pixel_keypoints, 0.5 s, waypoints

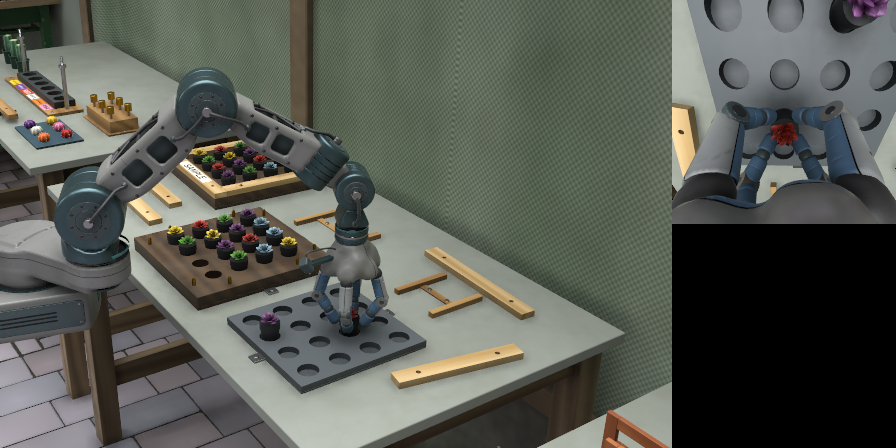R 26 171 1658, -1 91 42, 18 -41 89, 35, tips 0 -26 158, 28 0 158, 0 27 158, -26 0 158. Base. Camera 894, 1 -91 -42

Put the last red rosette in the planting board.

R502496494499592498503577490t500508497i491500496m500488495r510500496
